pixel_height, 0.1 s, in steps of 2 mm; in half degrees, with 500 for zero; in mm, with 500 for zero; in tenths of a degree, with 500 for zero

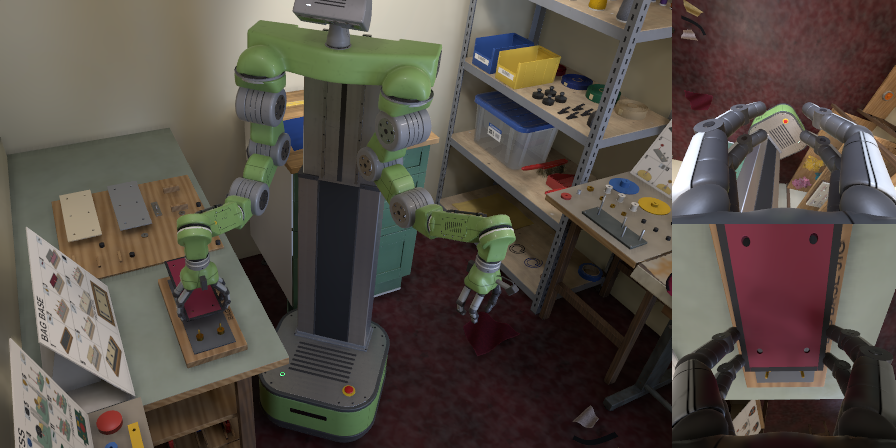R -305 1136 1130, -1 100 0, 90 1 43, 94, tips 18 -56 148, 18 54 147, -18 54 147, -18 -56 147. L 408 1086 1099, 0 100 0, -73 0 -69, 40, tips 18 28 147, 18 -28 146, -18 -28 146, -18 28 146. Base. Camera 2031, 3 60 80, 100 -4 0

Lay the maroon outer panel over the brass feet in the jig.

R203309447501500501485t500521500i500467498m500466498r500538497 L475308472500500500501i500500500m500500500r500500500 B500500500
